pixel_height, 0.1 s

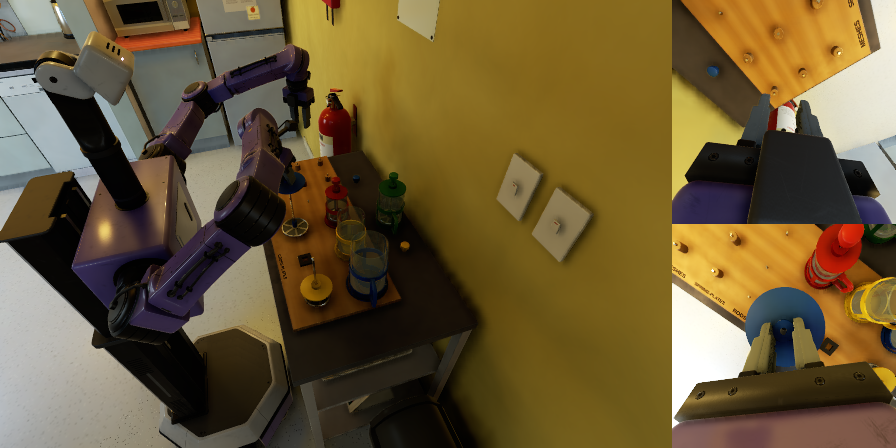R -161 601 806, 17 93 32, 88 0 -47, 25. L -139 592 1112, 0 100 0, -88 0 47, 35. Base. Camera 818, -2 70 71, 100 3 0

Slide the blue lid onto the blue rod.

R285178214500500500496 L300122227 B500500500
